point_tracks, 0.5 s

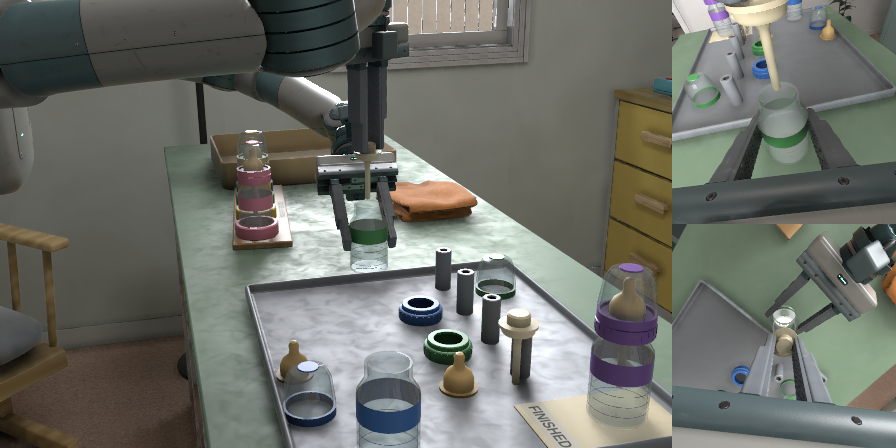R 47 -119 1137, 2 95 31, 72 -23 66, 23. L 50 22 1179, 12 74 -66, -99 6 -12, 57. Base. Camera 442, -2 -95 -31
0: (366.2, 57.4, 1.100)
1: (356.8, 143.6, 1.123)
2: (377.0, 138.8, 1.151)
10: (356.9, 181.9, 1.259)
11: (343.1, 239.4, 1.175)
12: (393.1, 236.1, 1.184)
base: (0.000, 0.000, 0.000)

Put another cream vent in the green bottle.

0: (366.6, 106.0, 1.121)
1: (357.8, 189.4, 1.145)
2: (376.8, 183.9, 1.172)
10: (356.8, 181.9, 1.259)
11: (345.2, 239.2, 1.175)
12: (391.1, 236.1, 1.183)
